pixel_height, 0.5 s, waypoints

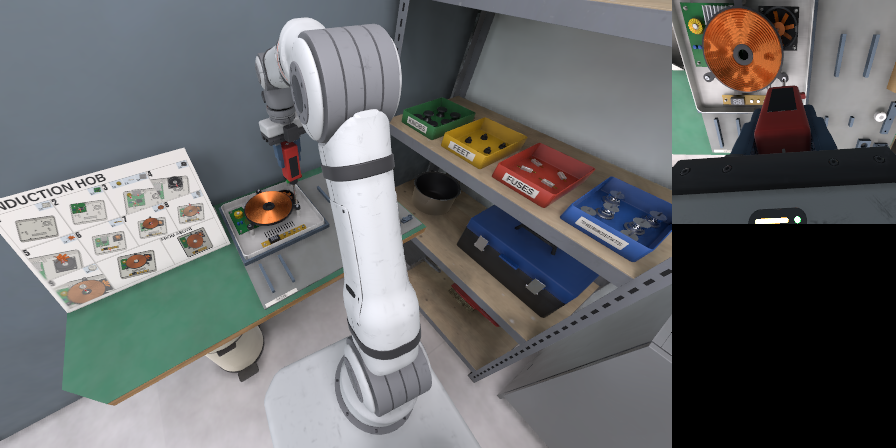R -130 419 614, 0 100 -1, 79 0 61, 42. Base. Camera 648, 0 75 66, 100 0 0

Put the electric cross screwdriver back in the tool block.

R296146259500500500479 B500500500
